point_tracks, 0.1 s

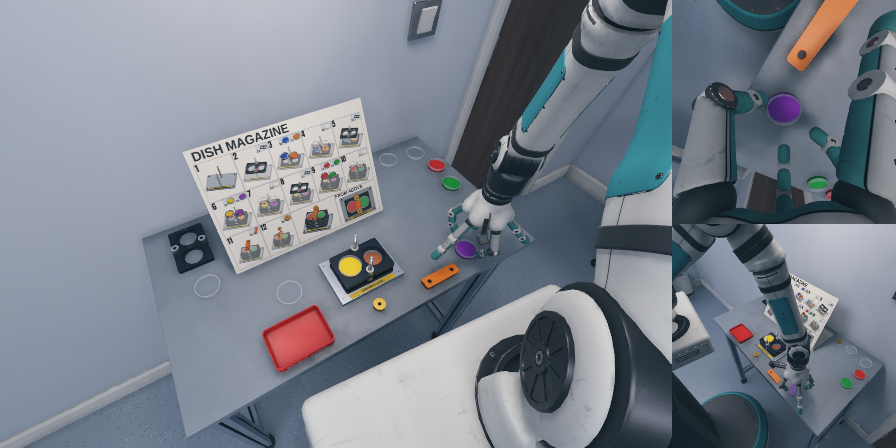R 327 35 781, 0 62 78, -19 -77 61, 71, tips 0 -44 146, 112 -36 130, 25 35 146, -26 35 146, -112 -37 130. Base. Camera 687, 0 -62 -78
0: (489.7, 204.1, 0.687)
1: (480.0, 253.1, 0.753)
2: (463.1, 223.1, 0.808)
3: (0.000, -0.044, 0.146)
4: (0.112, -0.036, 0.130)
5: (0.025, 0.035, 0.146)
6: (-0.026, 0.035, 0.146)
7: (-0.112, -0.037, 0.130)
base: (0.000, 0.000, 0.000)

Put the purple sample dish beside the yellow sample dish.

0: (487.8, 207.5, 0.695)
1: (478.3, 255.6, 0.761)
2: (461.7, 225.8, 0.817)
4: (0.113, -0.037, 0.129)
6: (-0.026, 0.036, 0.146)
7: (-0.113, -0.037, 0.129)
